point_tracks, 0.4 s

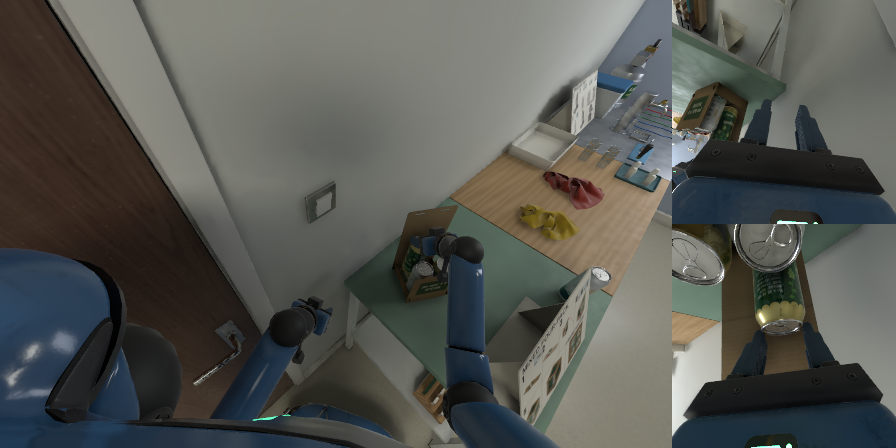R 278 50 854, -14 -7 99, -98 15 -13, 51. L -41 243 753, 25 14 96, -90 -33 28, 36. Base. Camera 918, 0 -65 -76
0: (441.7, 244.2, 0.735)
1: (431.9, 236.6, 0.858)
2: (411.1, 240.2, 0.849)
10: (305.5, 317.3, 0.638)
11: (311.9, 304.7, 0.761)
12: (329.3, 312.9, 0.745)
base: (0.000, 0.000, 0.000)

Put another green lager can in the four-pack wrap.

0: (437.4, 250.3, 0.757)
1: (427.1, 242.4, 0.880)
2: (409.6, 245.5, 0.872)
10: (305.5, 317.5, 0.637)
11: (311.9, 304.9, 0.760)
12: (329.3, 313.1, 0.745)
